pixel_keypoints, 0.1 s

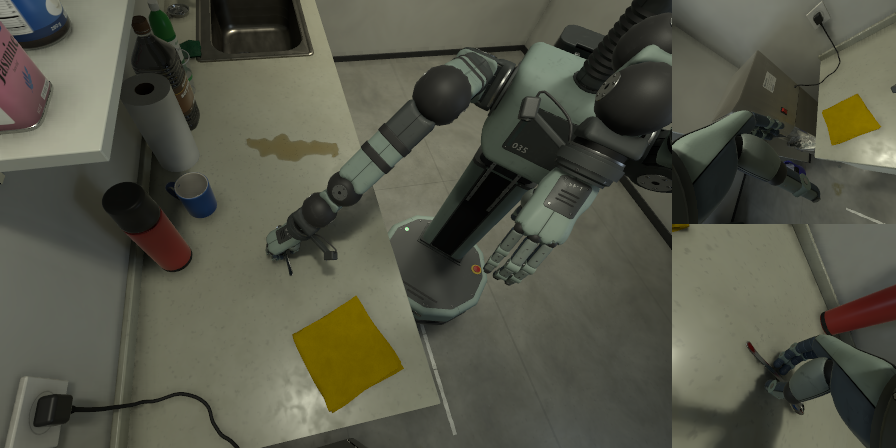R -121 70 801, 0 34 94, -96 27 -10, 18, tips 13 25 104, 20 55 105, 5 55 105, -8 34 56. L 230 23 444, -7 49 87, 55 -71 44, 81, tips 13 10 103, 18 -89 104, 3 -89 105, -11 -90 102. Camera 755, 7 -49 -87

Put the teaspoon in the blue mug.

R442519500458537500441545500t500499500i500500500m500500500r500500500 L727448500679485500655567500
